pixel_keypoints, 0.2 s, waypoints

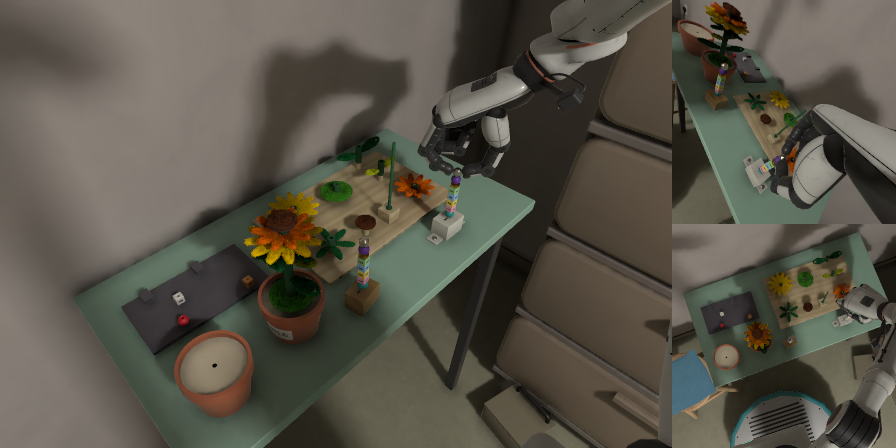R 212 -87 808, 2 74 67, -96 -18 22, 3, tips 26 49 155, 26 83 157, 9 63 99, -14 59 88, -31 58 80. Base. Camera 1368, -2 -74 -67

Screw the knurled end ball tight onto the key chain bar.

R631333499626426499610423500t495497499i504502500m500500500r500500500l501500500 B500500500
